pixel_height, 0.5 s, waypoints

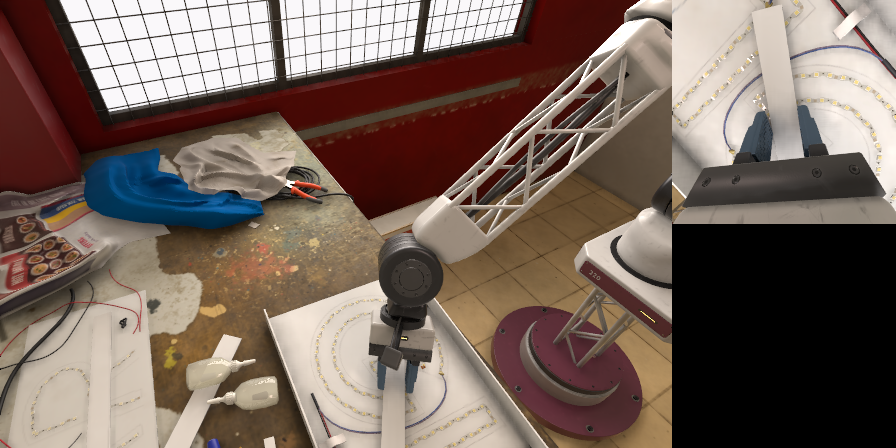R 97 596 273, -7 86 -50, -99 0 13, 34. Camera 622, 0 68 73, 100 0 0

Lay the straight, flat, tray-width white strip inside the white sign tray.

R394377024500500500517
